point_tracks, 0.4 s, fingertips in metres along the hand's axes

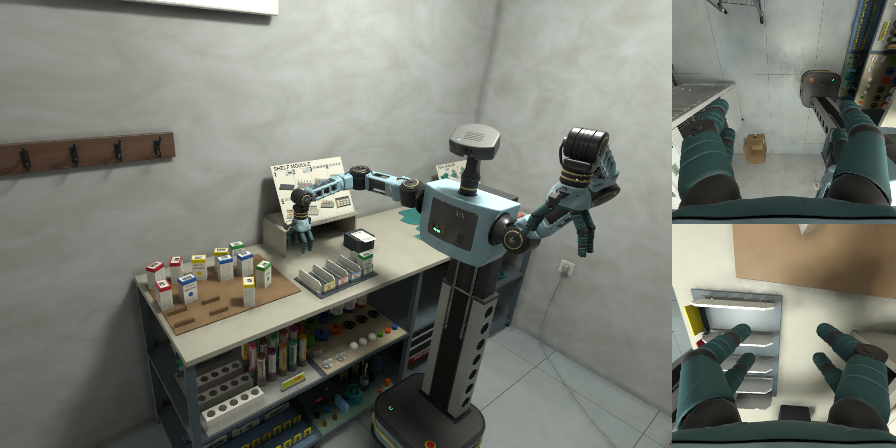R -155 94 1770, -6 91 40, -71 -32 63, 68, tips 19 -42 131, 19 42 131, -19 42 131, -19 -42 131. L 515 33 961, -6 91 41, -61 -35 70, 112, tips 19 66 131, 19 -66 131, -19 -66 131, -19 66 131. Base. Camera 969, 6 -91 -40
0: (299.7, 219.3, 1.722)
1: (305.7, 248.6, 1.743)
2: (292.4, 241.3, 1.798)
3 thumb: (0.019, -0.042, 0.131)
4 index: (0.019, 0.042, 0.131)
5 middle: (-0.019, 0.042, 0.131)
6 ring: (-0.019, -0.042, 0.131)
10: (570.8, 188.5, 0.913)
11: (529.0, 226.9, 1.008)
12: (585.1, 248.3, 0.915)
13 thumb: (0.019, 0.066, 0.131)
14 index: (0.019, -0.066, 0.131)
15 middle: (-0.019, -0.066, 0.131)
16 ring: (-0.019, 0.066, 0.131)
base: (0.000, 0.000, 0.000)

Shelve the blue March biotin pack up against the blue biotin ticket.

0: (299.6, 219.3, 1.721)
1: (305.7, 248.7, 1.742)
2: (292.2, 241.3, 1.797)
3 thumb: (0.019, -0.043, 0.130)
6 ring: (-0.019, -0.043, 0.131)
10: (571.0, 188.9, 0.911)
11: (529.1, 227.4, 1.006)
12: (585.3, 248.8, 0.914)
base: (0.103, -0.001, -0.001)
